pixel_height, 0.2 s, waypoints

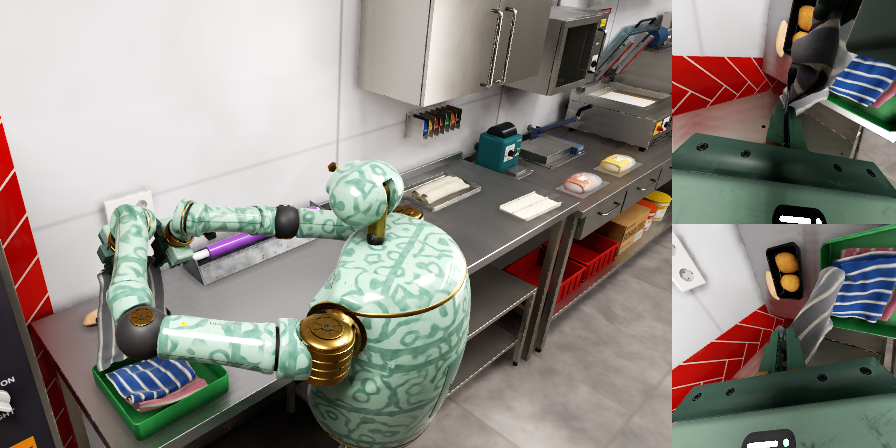R -424 762 1177, -55 77 33, 53 62 -58, 8. L -510 736 1103, -49 78 39, 53 62 -58, 4. Base. Camera 1105, 1 48 88, 100 -3 0

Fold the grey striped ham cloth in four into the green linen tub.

R159265334497500497496 L112274354497500497502 B500500500
